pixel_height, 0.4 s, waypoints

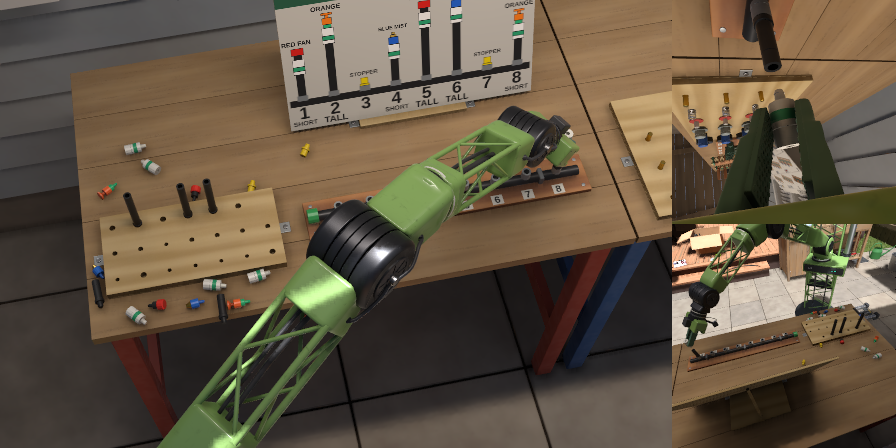R 436 1596 1104, 51 73 47, -65 -3 76, 20. Base. Camera 1736, -1 87 50, 100 1 0

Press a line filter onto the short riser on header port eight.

R565144120500500499480 B500500500
